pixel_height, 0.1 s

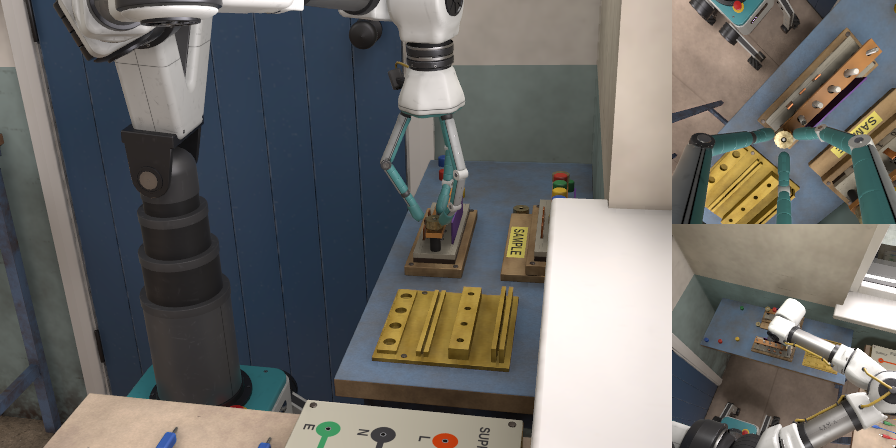R 102 482 1100, 0 100 0, 100 0 0, 27, tips 0 -20 199, 17 10 199, -17 10 199. Base. Camera 569, -3 41 91, 100 7 0

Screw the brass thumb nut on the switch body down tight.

R433211087499430500499t500500500i500500500m501500499 B500500500
